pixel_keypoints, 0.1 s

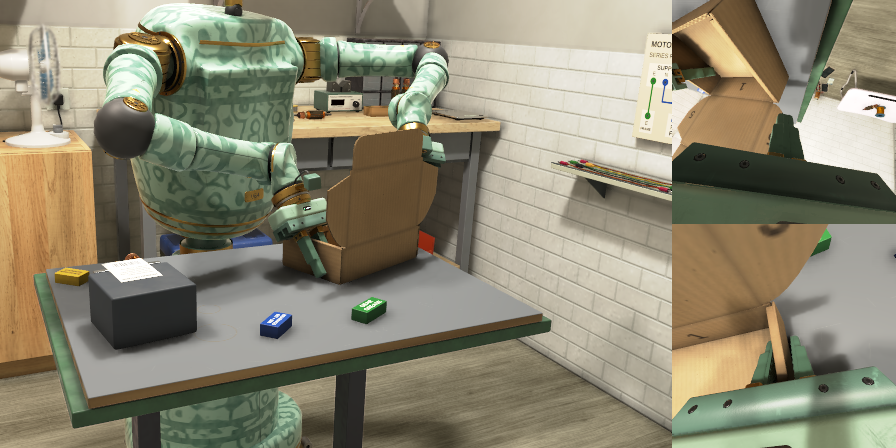R -20 77 1254, 43 89 -17, -67 18 -72, 20. L 168 -60 1419, 5 86 -50, 94 13 32, 0. Base. Camera 453, 4 -96 -27

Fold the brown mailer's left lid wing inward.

R458490505493575498482582503 L590379505596451502587448504 B500500500
